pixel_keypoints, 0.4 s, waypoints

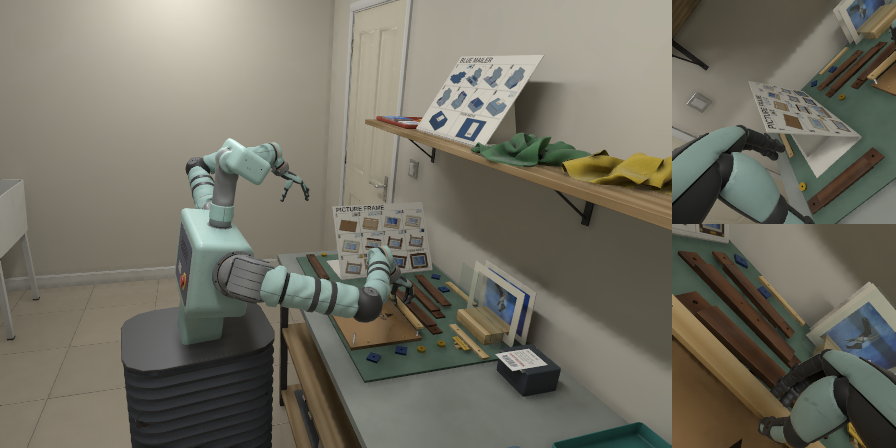R 222 267 1527, -6 94 34, 96 -5 28, 19, tips 13 22 105, 20 53 106, 5 54 105. L -161 -99 1734, -6 94 33, -92 8 -38, 81, tips 13 10 103, 20 -89 104, 6 -90 105. Base. Camera 1635, 5 -94 -33

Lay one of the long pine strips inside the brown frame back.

R567578506560625507566624504t501515496i499491497m500496499 L459416500446462500470460500i500500500m500500500
